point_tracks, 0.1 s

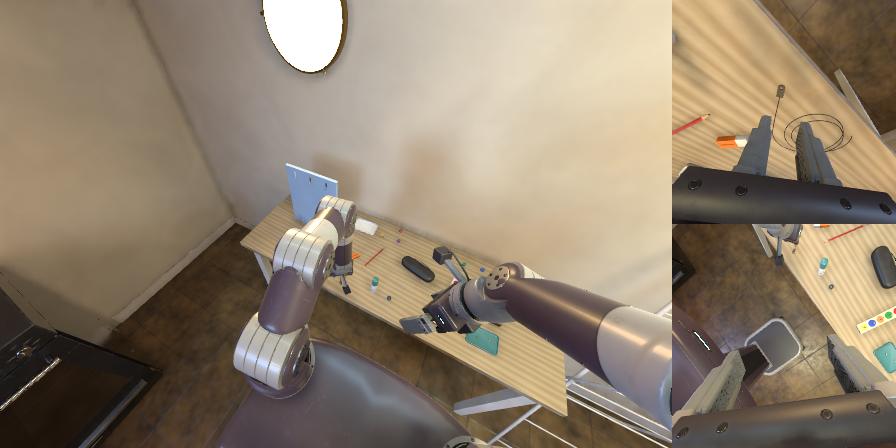R 188 188 513, -26 43 86, 82 -38 43, 94. L 12 209 1009, -4 39 92, -100 5 -6, 30. Base. Camera 967, 0 -66 -75
0: (462.7, 302.3, 0.410)
1: (404.2, 325.7, 0.489)
2: (439.3, 296.8, 0.538)
10: (339.3, 266.3, 0.899)
11: (331.9, 273.0, 1.008)
12: (343.7, 272.2, 1.011)
base: (0.000, 0.000, 0.000)

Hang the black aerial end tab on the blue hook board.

0: (462.6, 302.0, 0.410)
1: (404.2, 325.4, 0.489)
2: (439.2, 296.6, 0.538)
10: (340.7, 269.3, 0.925)
11: (333.5, 275.2, 1.035)
12: (345.0, 274.6, 1.038)
